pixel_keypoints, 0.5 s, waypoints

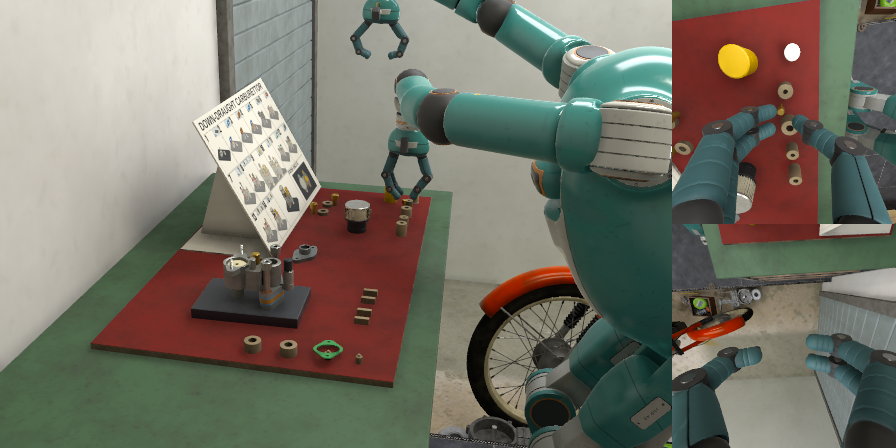R 106 -407 1779, -3 92 39, -98 -10 16, 42, tips 0 -30 129, 12 29 130, -12 29 130. L 154 -71 1591, -1 92 39, 94 15 -32, 17, tips 0 18 146, 12 -16 146, -12 -17 147. Base. Camera 610, 2 -92 -39

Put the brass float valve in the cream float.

R544178500552254500530252500t500500500i500500500m500500500 L569385505573464505559461504t500500500i500500500m500500500
